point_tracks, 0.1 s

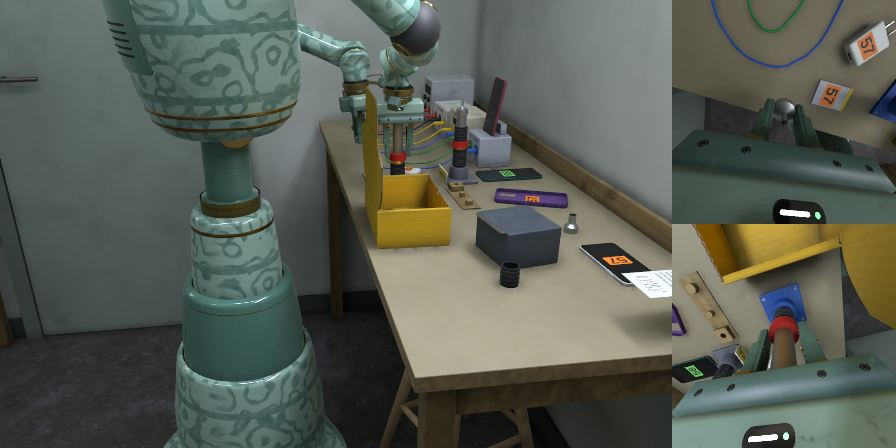R 146 -172 1449, 3 92 40, -100 4 -1, 39. L 65 -236 1666, 9 91 40, 23 38 -90, 28. Base. Camera 1346, -3 -92 -39
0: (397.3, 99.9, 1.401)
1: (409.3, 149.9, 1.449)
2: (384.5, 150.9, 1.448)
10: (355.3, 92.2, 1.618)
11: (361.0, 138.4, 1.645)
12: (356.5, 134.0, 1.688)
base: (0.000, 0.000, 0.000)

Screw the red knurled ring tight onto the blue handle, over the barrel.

0: (397.7, 100.6, 1.401)
1: (411.9, 150.7, 1.449)
2: (381.7, 151.5, 1.448)
10: (355.3, 92.2, 1.618)
11: (360.6, 137.9, 1.649)
12: (357.0, 134.4, 1.683)
